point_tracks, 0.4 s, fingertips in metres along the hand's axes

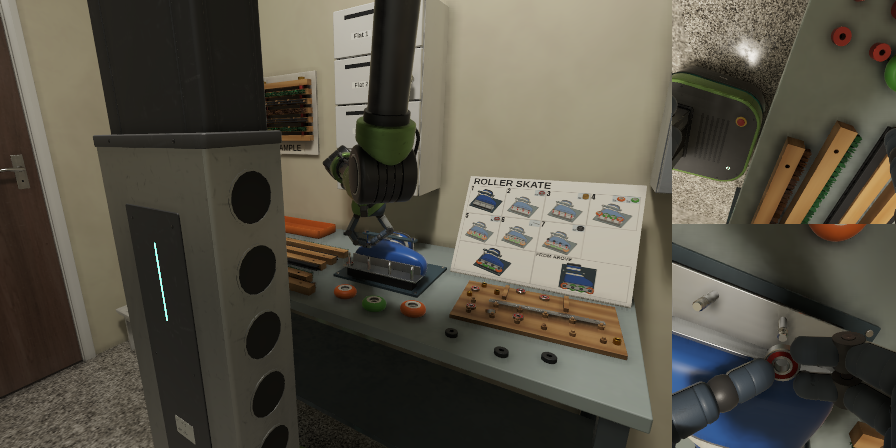R 89 60 999, 3 97 26, -99 -1 14, 9, tips 0 -14 128, 12 12 131, -12 12 130. L -418 -13 1096, 3 97 26, 36 -25 90, 126, tips 0 75 145, 12 -74 147, -12 -74 147. Base. Camera 426, -3 -97 -26
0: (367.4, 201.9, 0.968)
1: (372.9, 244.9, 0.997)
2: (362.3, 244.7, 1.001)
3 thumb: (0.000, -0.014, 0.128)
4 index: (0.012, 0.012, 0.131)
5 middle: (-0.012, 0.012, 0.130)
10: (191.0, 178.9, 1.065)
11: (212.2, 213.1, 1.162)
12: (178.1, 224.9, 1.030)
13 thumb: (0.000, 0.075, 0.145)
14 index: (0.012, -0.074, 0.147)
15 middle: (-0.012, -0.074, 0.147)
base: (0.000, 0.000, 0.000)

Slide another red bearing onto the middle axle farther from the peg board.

0: (366.5, 204.8, 0.972)
1: (371.4, 247.8, 0.998)
2: (364.1, 247.8, 1.001)
3 thumb: (0.000, -0.008, 0.124)
4 index: (0.012, 0.008, 0.128)
5 middle: (-0.012, 0.007, 0.128)
10: (191.0, 178.9, 1.064)
11: (212.1, 213.1, 1.161)
12: (178.0, 224.9, 1.030)
